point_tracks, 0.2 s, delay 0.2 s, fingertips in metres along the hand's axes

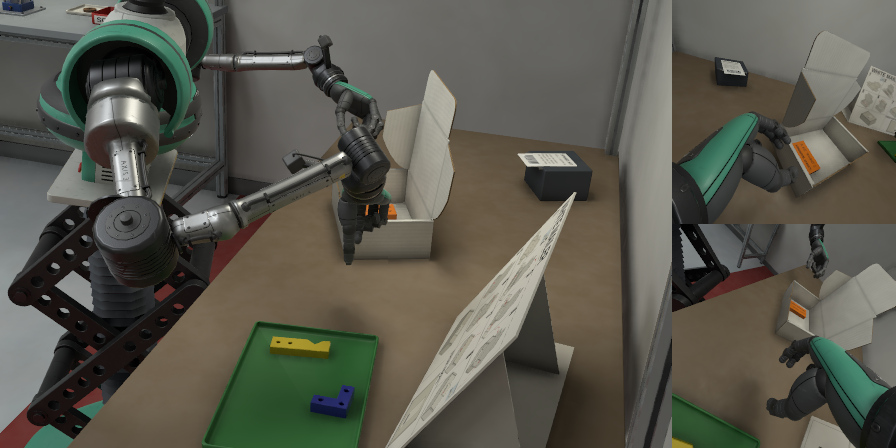R 24 34 1336, -6 90 43, 11 -42 90, 57, tips 15 10 124, 24 82 125, 7 83 125, -10 40 66, -21 39 60. L 43 -195 1780, -10 87 -49, -99 -10 3, 35, tips 15 -22 124, 24 -72 126, 6 -72 126, -10 -40 67, -21 -39 60. Base. Camera 748, 4 -90 -44
0: (355.0, 175.1, 1.284)
1: (347.8, 255.4, 1.301)
2: (352.2, 233.9, 1.371)
3 thumb: (0.015, 0.010, 0.124)
4 index: (0.024, 0.082, 0.125)
5 middle: (0.007, 0.083, 0.125)
6 ring: (-0.010, 0.040, 0.066)
7 little: (-0.021, 0.039, 0.060)
10: (360.0, 87.3, 1.839)
11: (342.4, 130.3, 1.781)
12: (368.1, 132.8, 1.779)
13 thumb: (0.015, -0.022, 0.124)
14 index: (0.024, -0.072, 0.126)
15 middle: (0.006, -0.072, 0.126)
16 ring: (-0.010, -0.040, 0.067)
17 little: (-0.021, -0.039, 0.060)
base: (0.000, 0.000, 0.000)

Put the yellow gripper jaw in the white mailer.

0: (310.6, 200.6, 1.198)
1: (303.9, 286.3, 1.215)
2: (308.7, 261.7, 1.284)
10: (360.1, 87.3, 1.839)
11: (342.5, 130.4, 1.781)
12: (368.1, 132.9, 1.780)
15 middle: (0.007, -0.072, 0.125)
16 ring: (-0.010, -0.040, 0.066)
17 little: (-0.021, -0.039, 0.059)
